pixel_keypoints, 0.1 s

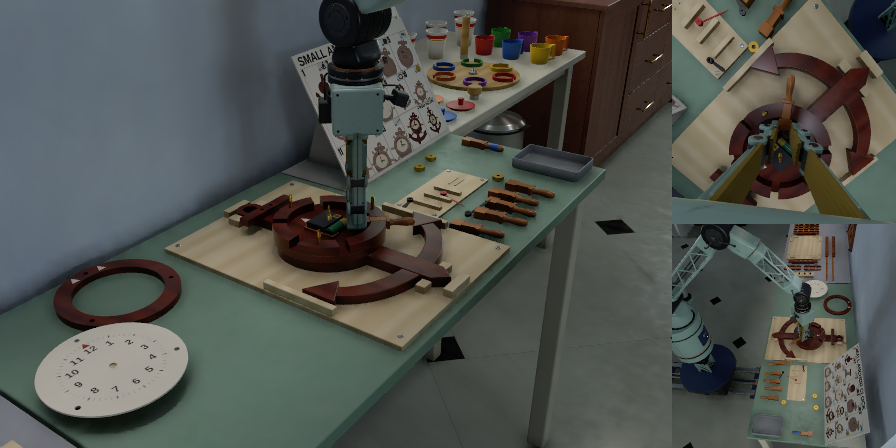R 35 -21 1319, 2 89 46, 3 46 -89, 23. Base. Camera 657, -1 -89 -46

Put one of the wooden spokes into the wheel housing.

R519385500518469505520492495
